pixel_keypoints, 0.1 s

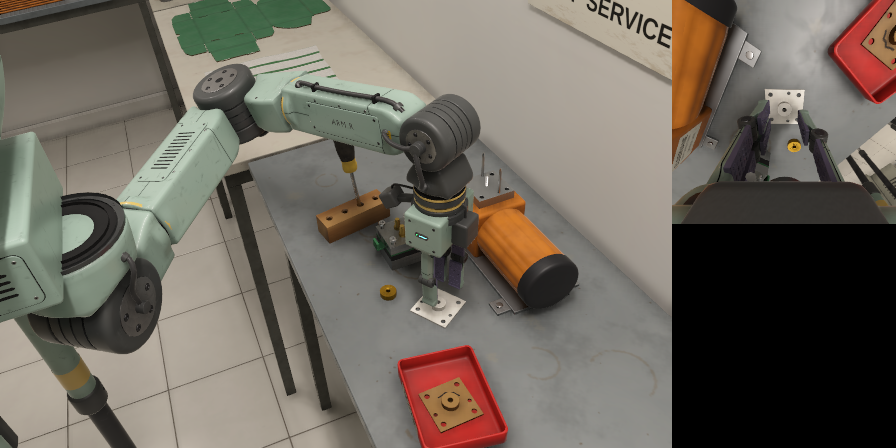R 144 82 833, 11 75 65, -61 56 -55, 36. Base. Camera 665, -11 -76 -64

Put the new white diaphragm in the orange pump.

R601508518611584516590620517 B500500500
